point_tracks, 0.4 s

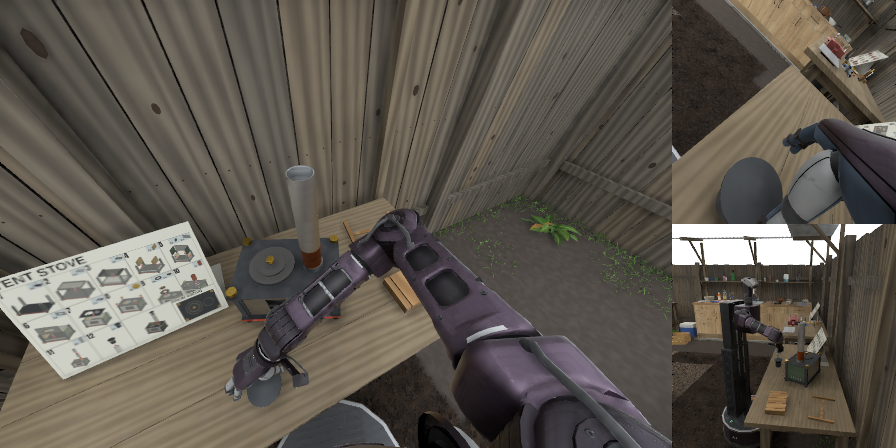R -170 348 494, -1 70 71, -90 30 -31, 81, tips 12 -10 103, 20 89 104, 6 90 106, -8 34 55, -18 33 50. Base. Head -11 46. Camera 1434, 0 -70 -72
0: (242.1, 367.8, 0.408)
1: (280.2, 369.2, 0.509)
2: (234.1, 393.0, 0.478)
3: (0.012, -0.010, 0.103)
4: (0.020, 0.089, 0.104)
5: (0.006, 0.090, 0.106)
6: (-0.008, 0.034, 0.055)
7: (-0.018, 0.033, 0.050)
base: (0.000, 0.000, 0.000)
head: (-0.200, 0.801)

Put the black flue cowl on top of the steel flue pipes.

0: (248.5, 373.0, 0.439)
1: (283.2, 373.4, 0.540)
2: (240.1, 396.0, 0.509)
3: (0.012, -0.010, 0.104)
4: (0.020, 0.089, 0.105)
7: (-0.018, 0.033, 0.049)
